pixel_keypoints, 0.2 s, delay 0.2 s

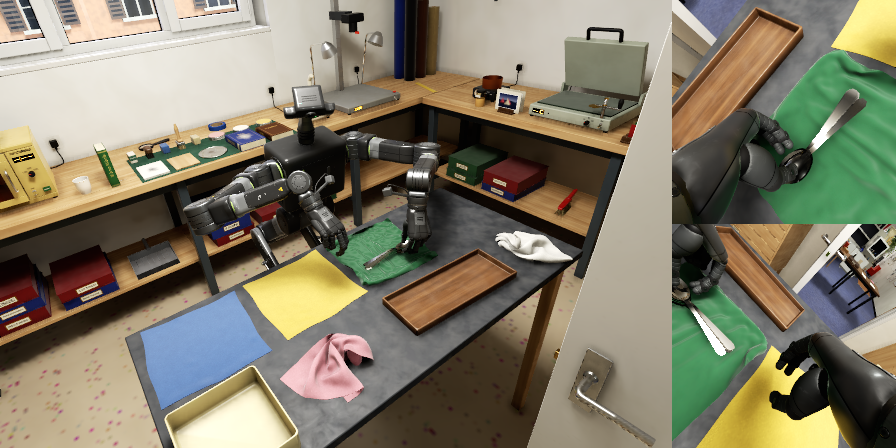R -4 72 1205, 7 84 54, 71 34 -62, 30, tips 15 24 124, 24 69 125, 6 69 125, -10 40 66, -21 39 59. L 229 68 1310, -15 61 78, -19 -79 58, 20, tips 15 -29 125, 23 -64 126, 6 -64 126, -10 -41 66, -22 -39 59. Base. Camera 823, -8 -84 -54

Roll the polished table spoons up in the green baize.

R494484500492530500504539500t500500500i500500500m500499500r500501500l500500500 L580489497567520493570531497t500499500i500500500m500500500r500500500l500500500 B500500500
